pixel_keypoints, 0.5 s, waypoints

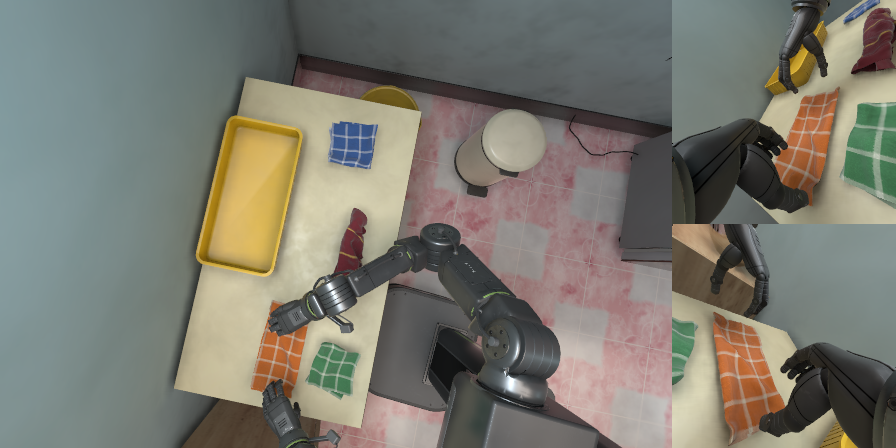R -108 236 910, -19 19 96, -85 47 -26, 56, tips 13 5 105, 18 74 105, 3 74 105, -11 74 102, -23 74 92. L -118 412 896, -6 1 100, 61 79 3, 56, tips 13 -5 104, 18 -73 106, 3 -74 106, -10 -74 102, -22 -73 92. Base. Camera 995, 0 -8 -100

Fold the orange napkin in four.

R425678501442643500425689508i500500500m500500500r500499500l500502500 L446753512453749506453697514t500501500i500500500m500500500r500500500l499500500 B500500500
